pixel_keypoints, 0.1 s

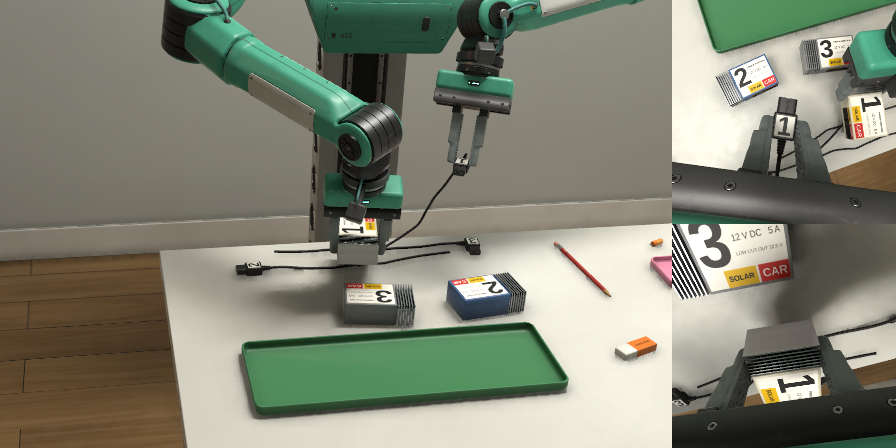R 32 30 1674, -6 73 68, -100 -4 -5, 60. L 188 -100 1658, -17 99 1, -96 -17 22, 21. Camera 865, 5 -89 -46

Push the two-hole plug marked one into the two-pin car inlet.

R527438500544530500498527500 L641291500612405502625411502
